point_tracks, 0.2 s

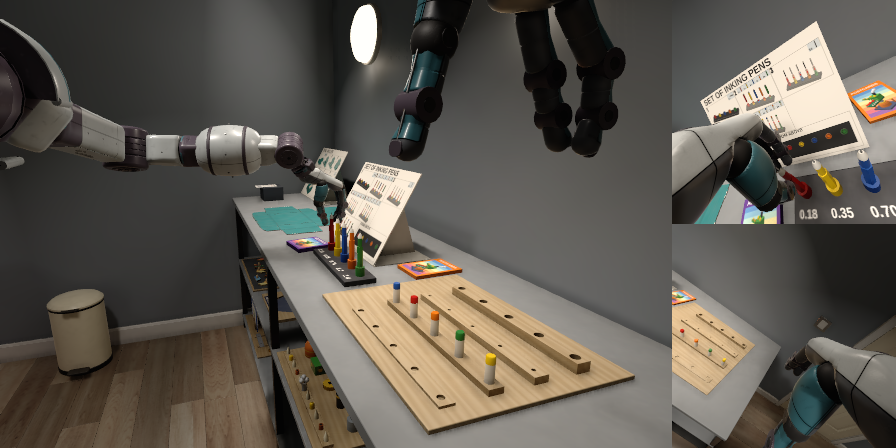R 115 -66 307, 2 97 23, 93 -10 35, 119, tips 21 -14 152, 30 130 154, 6 130 155. L -16 -19 1333, 6 96 27, -79 22 -58, 24, tips 21 -36 153, 34 -80 155, 9 -80 155. Base. Camera 415, -2 -97 -23
0: (507.3, -56.0, 0.279)
1: (410.8, 134.3, 0.282)
2: (565.7, 129.3, 0.332)
3: (0.021, -0.014, 0.152)
4: (0.030, 0.130, 0.154)
5: (0.006, 0.130, 0.155)
10: (327.5, 178.9, 1.300)
11: (324.3, 218.3, 1.320)
12: (335.5, 215.3, 1.346)
13: (0.021, -0.036, 0.153)
14: (0.034, -0.080, 0.155)
15: (0.009, -0.080, 0.155)
base: (0.000, 0.000, 0.000)

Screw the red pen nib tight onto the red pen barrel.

10: (327.1, 179.1, 1.302)
11: (324.9, 218.2, 1.324)
12: (334.3, 215.9, 1.345)
13: (0.021, -0.040, 0.153)
14: (0.034, -0.075, 0.155)
15: (0.009, -0.074, 0.155)
